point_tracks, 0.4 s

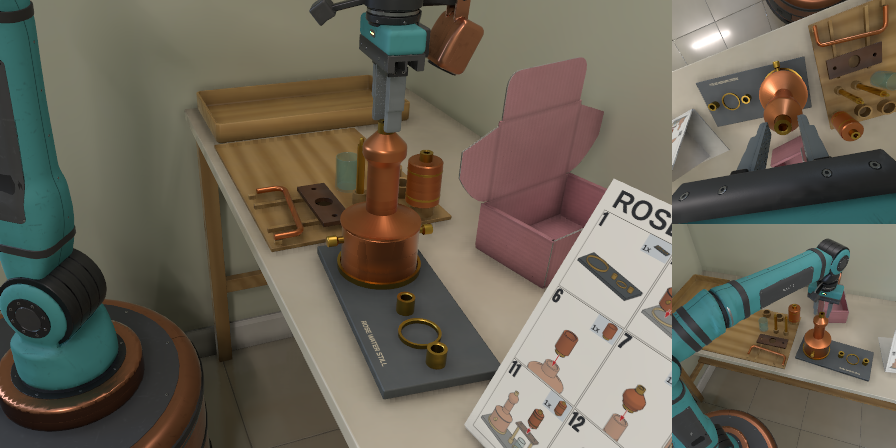R 65 -139 826, -2 87 49, -26 -48 84, 36. Camera 531, 2 -87 -49
0: (391.2, 20.0, 0.766)
1: (393.0, 122.8, 0.802)
2: (378.5, 108.0, 0.849)

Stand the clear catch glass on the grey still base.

0: (381.7, -16.2, 0.805)
1: (388.6, 83.0, 0.843)
2: (365.7, 71.9, 0.885)
